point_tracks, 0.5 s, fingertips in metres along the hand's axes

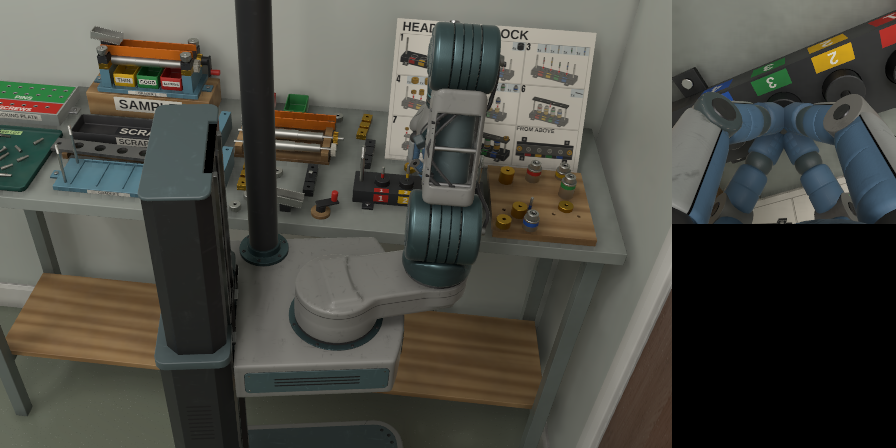R 195 -103 1503, -2 76 66, -28 -63 72, 1, tips 0 -10 157, 10 0 158, 0 10 157, -10 0 157. Base. Camera 963, 3 -76 -65
0: (438.2, 122.2, 1.425)
1: (433.3, 175.2, 1.496)
2: (429.5, 169.3, 1.511)
3 thumb: (0.000, -0.010, 0.157)
4 index: (0.010, 0.000, 0.158)
5 middle: (0.000, 0.010, 0.157)
6 ring: (-0.010, 0.000, 0.157)
base: (0.000, 0.000, 0.000)

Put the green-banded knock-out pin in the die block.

0: (438.1, 122.1, 1.425)
1: (434.1, 176.6, 1.492)
2: (428.5, 167.7, 1.515)
3 thumb: (0.000, -0.017, 0.157)
4 index: (0.017, 0.000, 0.157)
5 middle: (0.000, 0.016, 0.157)
6 ring: (-0.017, 0.000, 0.157)
